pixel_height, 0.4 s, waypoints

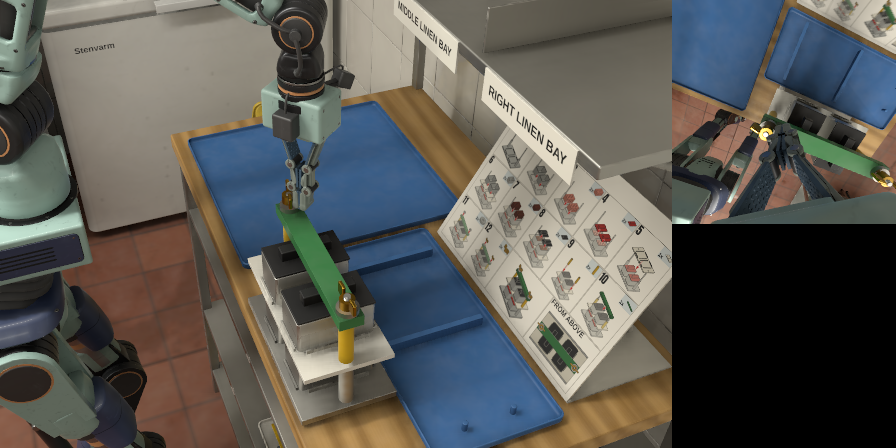R -49 736 958, -1 100 0, 87 1 -50, 0. Base. Camera 970, 0 64 77, 100 0 0

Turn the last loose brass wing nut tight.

R269190235500489499501 B499500500
